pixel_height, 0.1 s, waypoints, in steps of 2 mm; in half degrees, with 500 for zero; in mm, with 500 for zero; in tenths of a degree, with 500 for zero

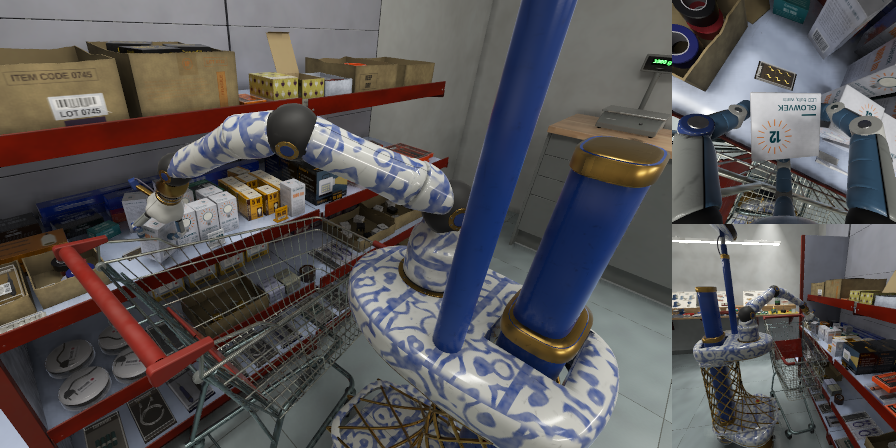R -454 506 807, -46 83 33, 68 8 73, 64, tips 0 -45 147, 35 23 146, -29 16 145. Base. Camera 1413, 2 50 86, 100 -5 0

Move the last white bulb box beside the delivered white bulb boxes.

R163210483500497500485t500512498i489486496m507497498 B500500500
